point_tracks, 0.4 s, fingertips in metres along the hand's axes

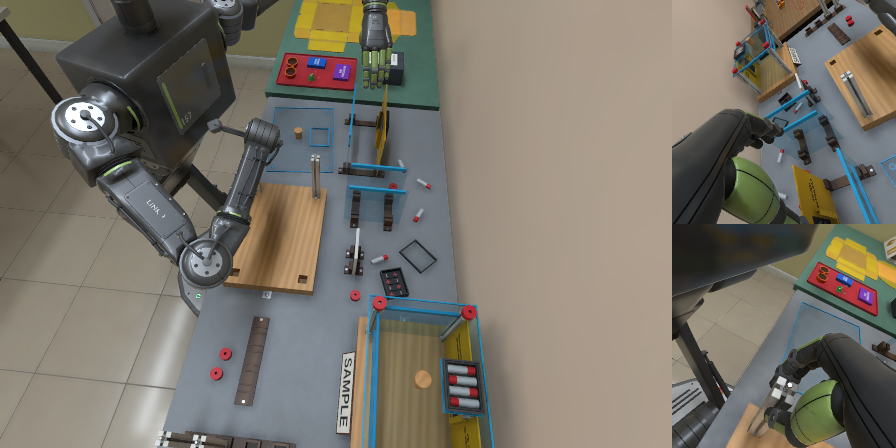R -232 -179 980, -33 51 80, 4 -84 55, 15, tips 17 30 124, 25 61 125, 10 60 125, -10 43 56, -22 41 51. L 82 -407 963, -2 62 79, -4 -79 62, 96, tips 15 12 123, 21 -106 124, 4 -106 125, -13 -107 122, -28 -104 102. Base. Camera 892, 3 -55 -83
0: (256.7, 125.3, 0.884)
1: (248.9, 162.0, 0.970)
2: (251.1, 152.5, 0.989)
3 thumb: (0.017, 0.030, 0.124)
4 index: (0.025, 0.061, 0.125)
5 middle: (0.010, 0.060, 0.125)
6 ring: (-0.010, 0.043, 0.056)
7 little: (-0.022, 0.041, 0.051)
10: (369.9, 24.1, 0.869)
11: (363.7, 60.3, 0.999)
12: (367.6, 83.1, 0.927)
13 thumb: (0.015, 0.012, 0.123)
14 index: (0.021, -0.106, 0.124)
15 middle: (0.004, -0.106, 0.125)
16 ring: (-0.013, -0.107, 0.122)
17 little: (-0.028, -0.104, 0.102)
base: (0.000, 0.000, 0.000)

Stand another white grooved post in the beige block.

0: (257.4, 129.3, 0.894)
1: (250.0, 163.2, 0.984)
2: (251.3, 157.8, 0.996)
3 thumb: (0.019, 0.063, 0.110)
4 index: (0.021, 0.046, 0.119)
5 middle: (0.006, 0.044, 0.118)
7 little: (-0.021, 0.041, 0.051)
